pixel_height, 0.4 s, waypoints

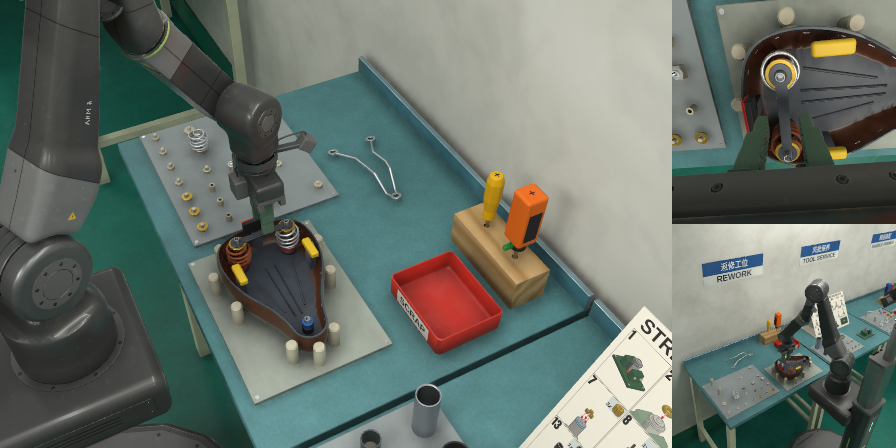R -137 875 865, 0 100 0, 46 0 -89, 28. Base. Camera 1002, -1 72 70, 100 1 0

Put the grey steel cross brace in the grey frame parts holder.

R265228104 B500500500
